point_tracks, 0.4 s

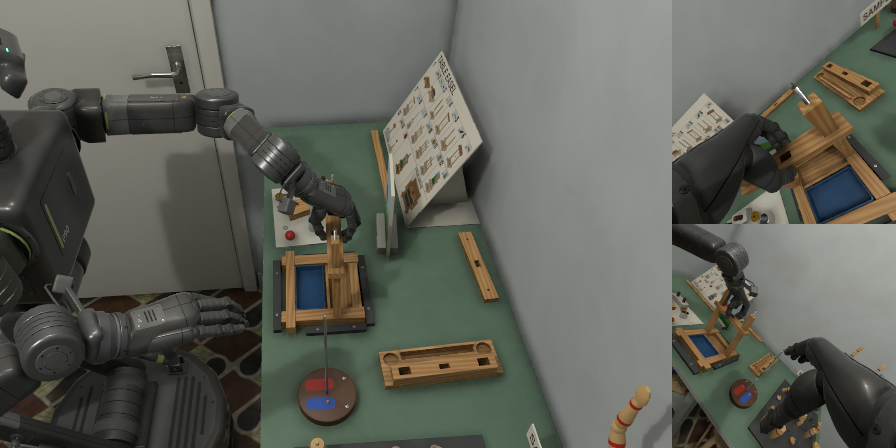R -197 166 839, 37 50 79, 79 -61 1, 96, tips 15 -12 123, 21 106 124, 4 106 125, -13 107 122, -28 104 102. L -3 23 1159, 1 70 71, -100 4 -3, 27, tips 14 -26 124, 24 -67 125, 6 -67 125, -10 -43 56, -22 -42 51. Base. Camera 1021, 0 -71 -71
0: (152.9, 303.1, 0.745)
1: (172.1, 357.6, 0.838)
2: (233.9, 310.2, 0.840)
3: (0.015, -0.012, 0.123)
4: (0.021, 0.106, 0.124)
5: (0.004, 0.106, 0.125)
6: (-0.013, 0.107, 0.122)
7: (-0.028, 0.104, 0.102)
10: (332.9, 191.2, 1.074)
11: (322.2, 234.6, 1.159)
12: (344.8, 233.7, 1.160)
13: (0.014, -0.026, 0.124)
14: (0.024, -0.067, 0.125)
15: (0.006, -0.067, 0.125)
16: (-0.010, -0.043, 0.056)
17: (-0.022, -0.042, 0.051)
base: (0.000, 0.000, 0.000)

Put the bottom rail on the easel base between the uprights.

0: (153.0, 303.1, 0.745)
1: (172.1, 357.7, 0.838)
2: (233.9, 310.3, 0.840)
10: (333.1, 209.2, 1.108)
11: (326.1, 250.0, 1.193)
12: (341.2, 249.3, 1.194)
13: (0.015, -0.046, 0.118)
14: (0.023, -0.057, 0.122)
15: (0.005, -0.057, 0.121)
17: (-0.021, -0.041, 0.052)
